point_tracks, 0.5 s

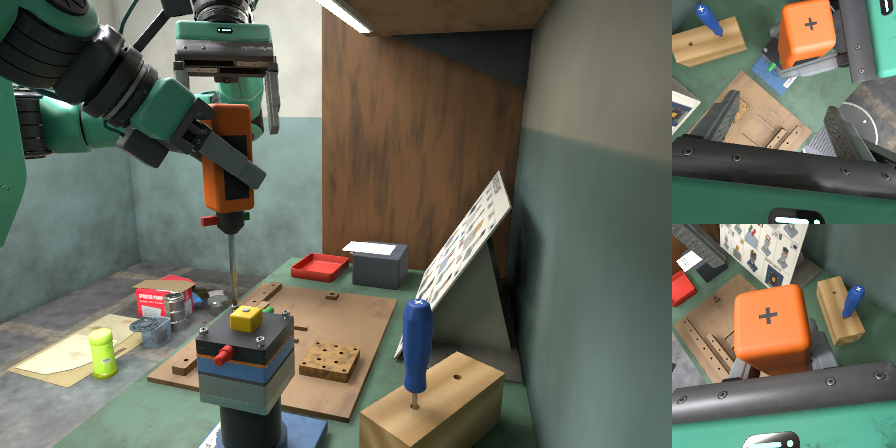R -101 -54 469, 64 47 60, 59 19 -78, 42. L -125 -120 523, 12 97 -20, -97 7 -25, 90. Base. Camera 387, 1 -97 -24
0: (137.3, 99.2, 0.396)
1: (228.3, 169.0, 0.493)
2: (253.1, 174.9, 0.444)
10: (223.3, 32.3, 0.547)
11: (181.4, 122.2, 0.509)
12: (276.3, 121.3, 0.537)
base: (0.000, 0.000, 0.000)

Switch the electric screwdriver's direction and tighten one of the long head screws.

0: (138.9, 105.5, 0.398)
1: (231.0, 174.5, 0.490)
2: (251.8, 180.2, 0.450)
10: (223.9, 32.3, 0.547)
11: (182.1, 122.2, 0.509)
12: (276.9, 121.4, 0.536)
